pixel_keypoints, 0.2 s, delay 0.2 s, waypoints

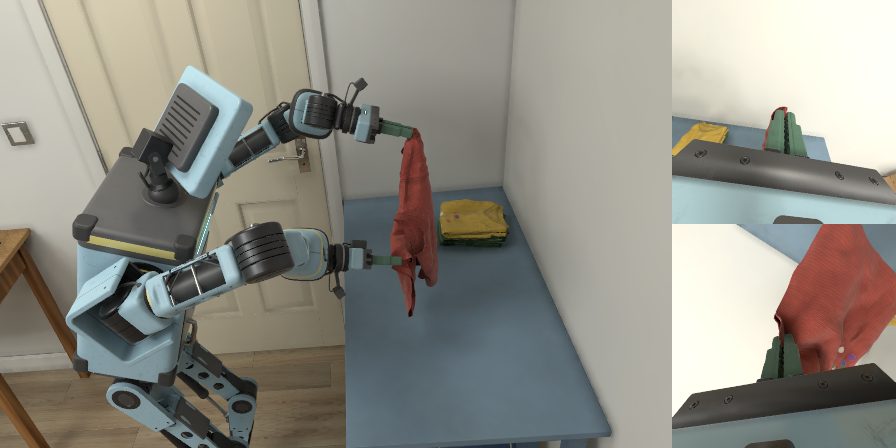R 145 90 1377, 98 6 17, -18 6 98, 4. L 168 -217 1340, 98 21 5, -8 56 -82, 3. Base. Camera 1157, -11 -81 -57

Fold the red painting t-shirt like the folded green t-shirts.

R510552482561554488558555482 L520347509569367508569358512 B500500500
